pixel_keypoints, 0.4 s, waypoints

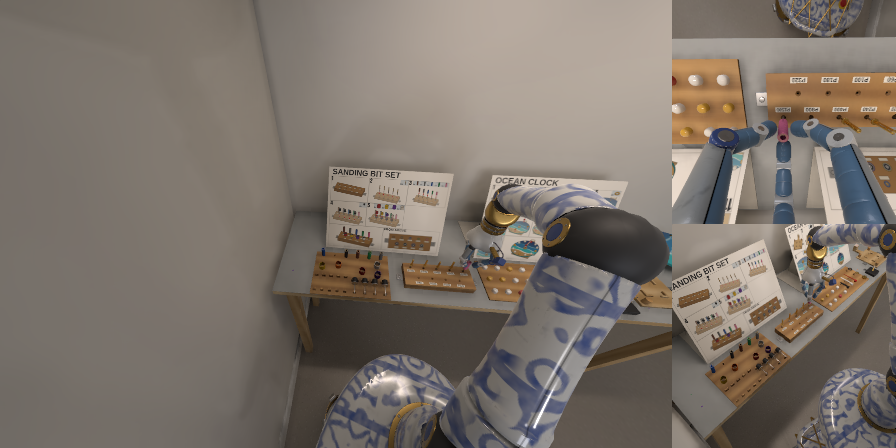R 432 122 726, -1 73 68, -82 -40 42, 18, tips 0 -18 147, 15 8 146, -13 7 146. Base. Camera 1541, 0 -69 -72

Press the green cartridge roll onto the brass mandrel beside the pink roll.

R637502477630548476614537483t500500500i501501500m498502500 B500500500
